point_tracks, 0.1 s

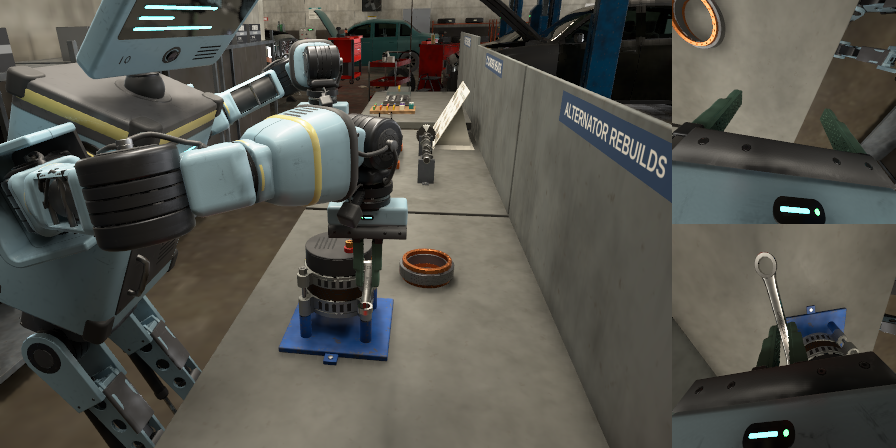R 48 81 739, 2 93 38, -99 -2 11, 12. L -27 -159 1139, 2 93 38, -99 -3 12, 110. Base. Camera 1397, -2 -92 -38
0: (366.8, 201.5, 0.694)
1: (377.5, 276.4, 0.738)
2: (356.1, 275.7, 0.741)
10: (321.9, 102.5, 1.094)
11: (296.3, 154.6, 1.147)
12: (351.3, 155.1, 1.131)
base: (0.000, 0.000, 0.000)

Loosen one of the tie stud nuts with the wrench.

0: (367.5, 212.3, 0.703)
1: (374.3, 285.2, 0.748)
2: (361.1, 284.8, 0.750)
10: (321.9, 102.6, 1.094)
11: (296.3, 154.7, 1.147)
12: (351.3, 155.1, 1.131)
